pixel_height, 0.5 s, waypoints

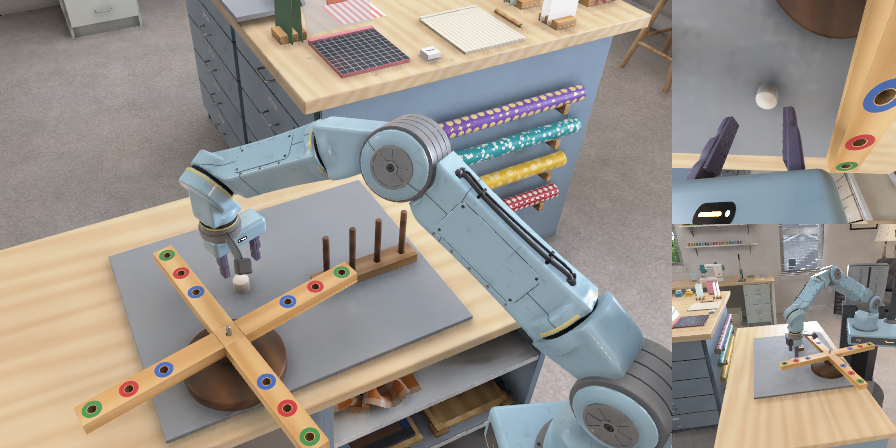R -198 799 790, 0 100 -1, -74 0 -67, 55. Base. Camera 882, -1 66 75, 100 1 0

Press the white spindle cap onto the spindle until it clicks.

R228269075500500500500
